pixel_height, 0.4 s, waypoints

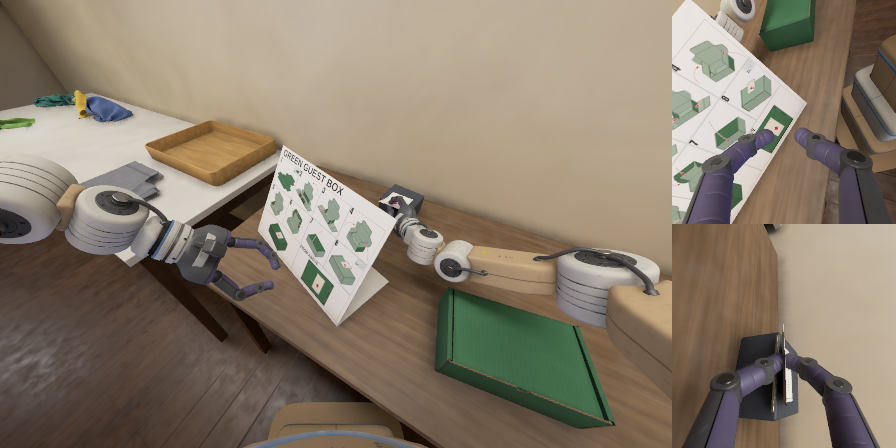R 177 459 560, -12 27 96, 24 -93 29, 0, tips 0 -6 145, 0 6 146. L -125 362 237, 70 71 12, -20 35 -91, 20, tips 0 19 146, 0 -18 147. Base. Head 0 44. Camera 559, 0 70 72, 100 0 0

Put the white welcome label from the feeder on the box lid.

R396197168500487500500t500513494i500478488 L269273196500500500501t500499500i500499500 B500500500
